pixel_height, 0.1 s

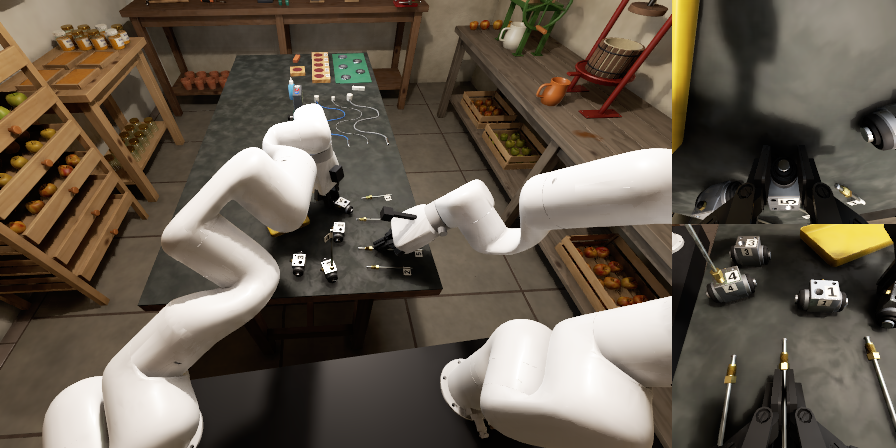R 128 633 448, -70 71 2, 2 0 100, 4. L -13 633 619, 20 97 -13, 54 0 84, 26. Camera 661, 0 77 63, 100 0 0

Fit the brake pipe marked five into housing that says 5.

R382243028500500500496 L331198027500500500474
